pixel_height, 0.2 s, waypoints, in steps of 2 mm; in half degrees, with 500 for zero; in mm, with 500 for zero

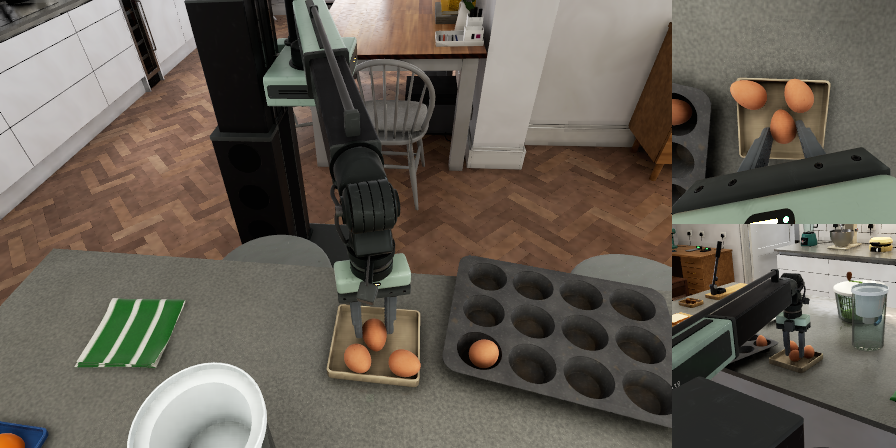R 23 615 440, 1 100 -3, -99 1 -11, 41. Camera 1571, -4 65 76, 100 7 0

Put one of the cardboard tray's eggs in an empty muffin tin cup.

R373316491500500500497
